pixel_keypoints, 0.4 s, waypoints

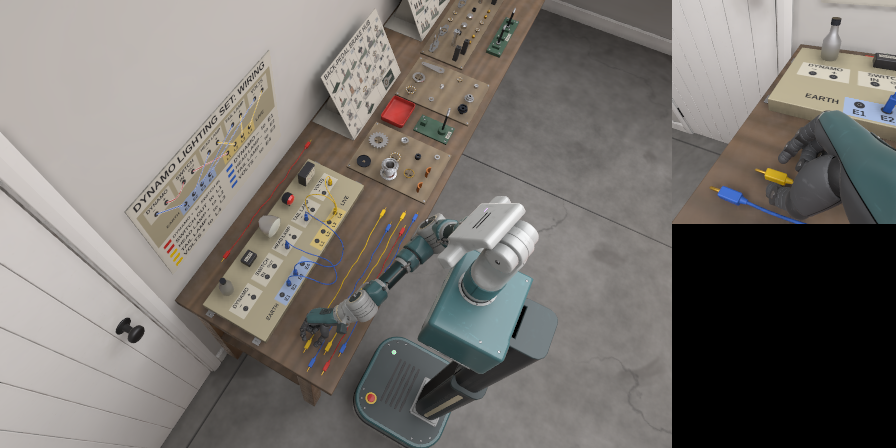R -79 361 1473, -29 83 47, -89 -42 19, 13, tips 15 27 124, 15 67 126, 6 43 74, -10 40 66, -22 39 60. Base. Camera 1482, 2 -46 -89

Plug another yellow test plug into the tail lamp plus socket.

R483631508477677508466667509t500500500i499500500m500500500r500500500l500500500 B500500500
